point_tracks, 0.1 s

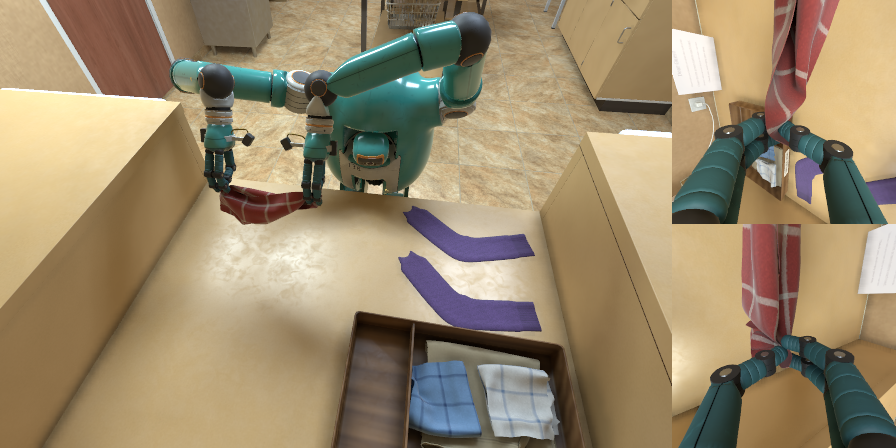R -271 -91 841, -5 93 36, -20 35 -92, 0, tips 0 -4 142, 12 5 145, -12 7 145. L -48 -58 797, -8 95 32, 21 -29 93, 0, tips 0 2 143, 12 -5 145, -12 -6 145. Base. Camera 878, -5 -64 -77
0: (219.2, 134.3, 0.798)
1: (224.6, 184.2, 0.850)
2: (220.5, 186.3, 0.832)
3: (0.000, -0.004, 0.142)
4: (0.012, 0.005, 0.145)
5: (-0.012, 0.007, 0.145)
10: (317.2, 144.0, 0.759)
11: (315.2, 196.4, 0.807)
12: (312.9, 198.4, 0.788)
13: (0.000, 0.002, 0.143)
14: (0.012, -0.005, 0.145)
15: (-0.012, -0.006, 0.145)
base: (0.000, 0.000, 0.000)

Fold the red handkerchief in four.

0: (217.2, 134.2, 0.799)
1: (222.7, 184.0, 0.851)
2: (218.5, 186.1, 0.833)
3: (0.000, 0.009, 0.134)
4: (0.012, -0.008, 0.138)
5: (-0.012, -0.005, 0.138)
10: (319.2, 143.5, 0.759)
11: (317.1, 196.1, 0.806)
12: (314.8, 198.0, 0.787)
13: (0.000, -0.013, 0.133)
14: (0.012, 0.009, 0.138)
15: (-0.012, 0.009, 0.138)
